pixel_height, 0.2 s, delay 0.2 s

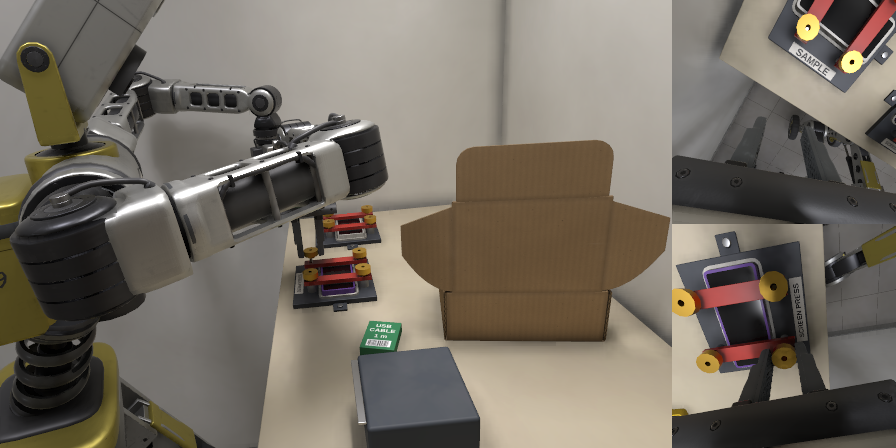R -81 362 839, 1 100 0, -99 0 -11, 27. L -160 311 1050, 0 100 0, 38 0 -93, 42. Base. Camera 423, -3 35 94, 100 9 0

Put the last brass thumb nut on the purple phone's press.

R310252053500500500490 L277193112 B500500500
